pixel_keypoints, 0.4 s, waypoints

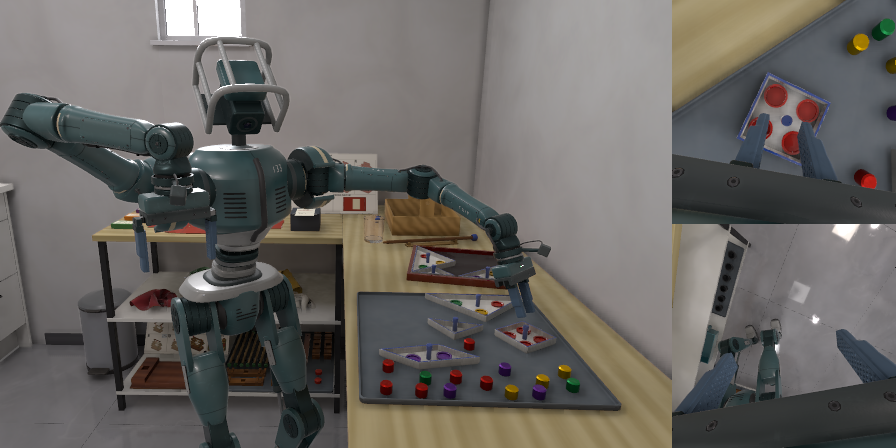R -284 62 873, -1 96 26, -81 15 -57, 110. L 459 209 1170, 26 96 -6, -75 16 -64, 33. Base. Camera 583, 1 -96 -26

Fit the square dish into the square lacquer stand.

R338452500 L673564495682640494692631496 B500500500
